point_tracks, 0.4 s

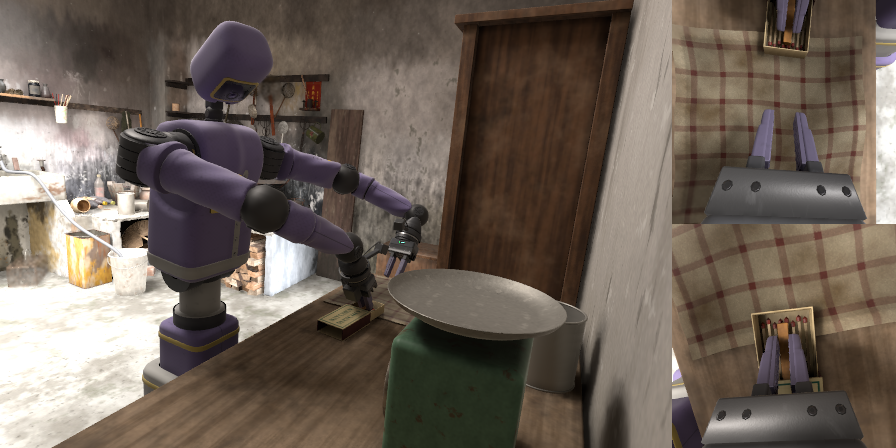R 69 187 954, 25 77 58, 81 16 -56, 10. L 148 128 1052, -41 85 -34, -81 -16 57, 20. Camera 396, 6 -98 -20
0: (353.1, 266.2, 0.884)
1: (359.1, 300.9, 0.962)
2: (370.0, 304.4, 0.945)
10: (408.3, 232.9, 1.093)
11: (385.3, 270.8, 1.064)
12: (399.0, 274.5, 1.041)

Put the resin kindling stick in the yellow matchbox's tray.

0: (353.4, 266.2, 0.884)
1: (357.4, 300.3, 0.966)
2: (372.0, 305.0, 0.943)
10: (408.3, 232.9, 1.093)
11: (385.3, 270.8, 1.064)
12: (399.0, 274.4, 1.041)
